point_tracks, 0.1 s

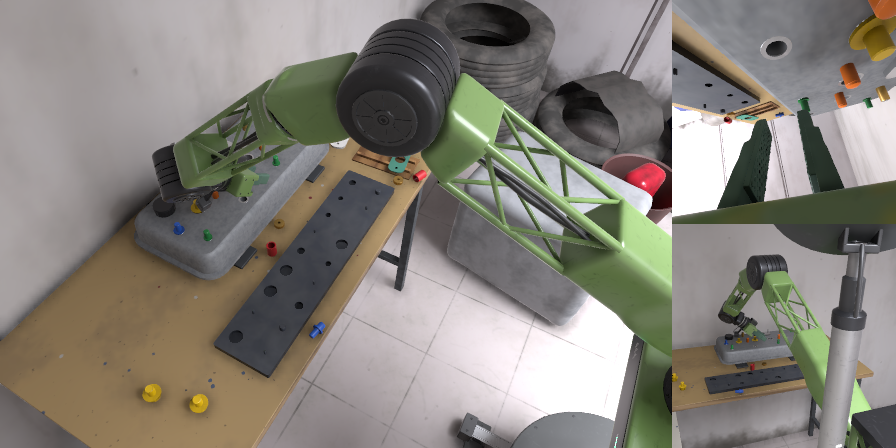R -166 -108 1124, 44 -7 90, -80 -48 35, 29. Camera 933, 0 -63 -77
0: (224.6, 173.1, 1.016)
1: (267.6, 178.7, 1.115)
2: (251.0, 168.9, 1.132)

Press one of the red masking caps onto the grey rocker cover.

0: (226.6, 200.5, 0.983)
1: (268.5, 198.8, 1.086)
2: (249.8, 189.9, 1.100)
